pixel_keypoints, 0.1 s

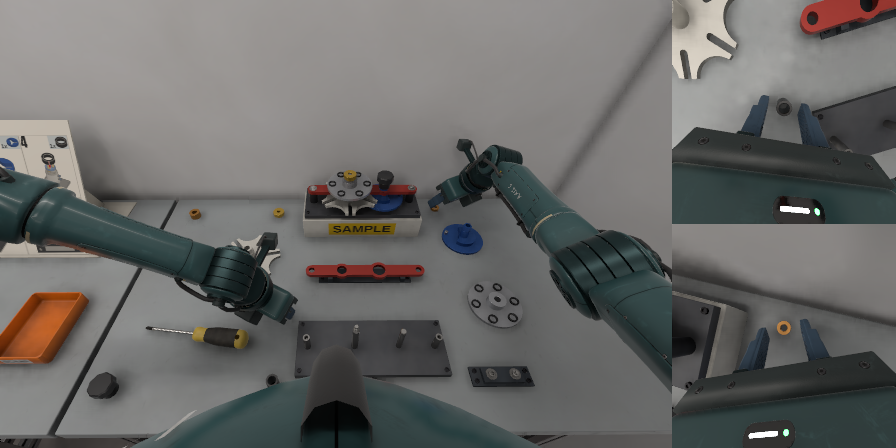R 272 -62 791, -23 27 94, 90 -32 31, 44. L -112 161 592, 15 45 88, 88 35 -33, 42. Base. Head 0 46. Camera 564, 0 -70 -72

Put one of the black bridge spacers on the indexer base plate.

R633435500 L418600505455634504429613504 E500500
